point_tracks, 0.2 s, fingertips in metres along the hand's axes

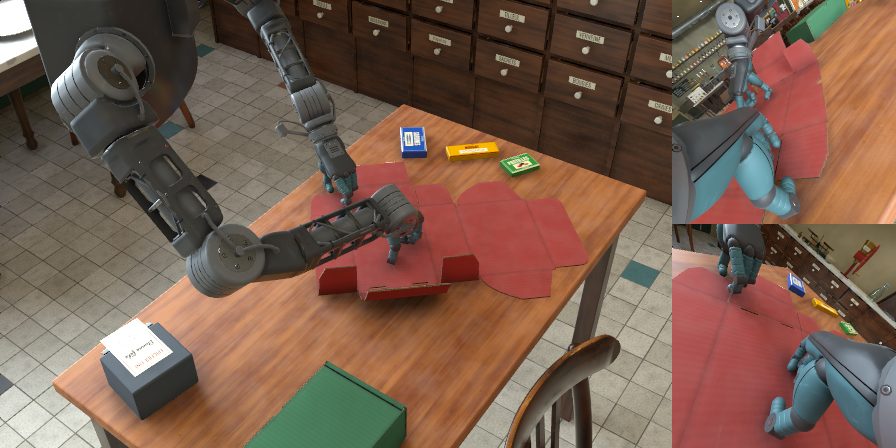R 133 55 1650, 5 76 65, 34 -62 70, 27, tips 19 18 106, 16 76 107, 6 44 74, -10 40 66. L 5 -54 1784, 12 82 55, -49 -44 76, 29, tips 15 -16 107, 16 -77 107, 6 -44 74, -10 -40 66. Base. Camera 1914, -5 -76 -65
0: (399.1, 204.8, 1.572)
1: (395.7, 257.0, 1.634)
2: (402.3, 242.4, 1.666)
3 thumb: (0.019, 0.018, 0.106)
4 index: (0.016, 0.076, 0.107)
5 middle: (0.006, 0.044, 0.074)
6 ring: (-0.010, 0.040, 0.066)
10: (330.9, 152.2, 1.718)
11: (332.0, 194.5, 1.803)
12: (342.7, 203.7, 1.766)
13 thumb: (0.015, -0.016, 0.107)
14 index: (0.016, -0.077, 0.107)
15 middle: (0.006, -0.044, 0.074)
16 ring: (-0.010, -0.040, 0.066)
base: (0.000, 0.000, 0.000)

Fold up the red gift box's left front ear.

0: (397.6, 211.2, 1.580)
1: (393.9, 263.0, 1.642)
2: (400.5, 247.7, 1.676)
3 thumb: (0.015, 0.016, 0.107)
4 index: (0.016, 0.077, 0.107)
10: (329.7, 151.9, 1.713)
11: (332.1, 195.9, 1.794)
12: (342.5, 204.0, 1.757)
13 thumb: (0.016, -0.017, 0.107)
14 index: (0.016, -0.076, 0.108)
